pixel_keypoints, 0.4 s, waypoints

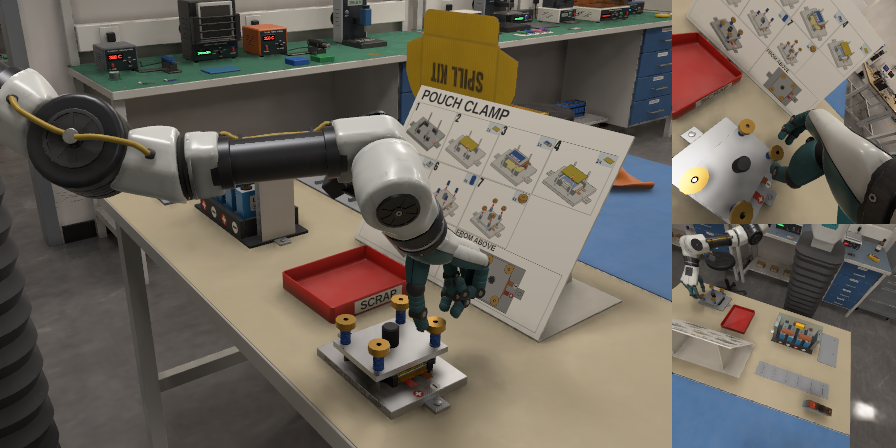R 123 109 826, 1 92 39, 72 -28 63, 39, tips 15 21 124, 23 75 125, 6 74 125, -10 40 66, -21 40 59. Base. Camera 514, -1 -92 -40

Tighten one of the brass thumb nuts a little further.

R602511507581658505613631508t500498500i500500501m500501500r500500501l500499501 B500500500
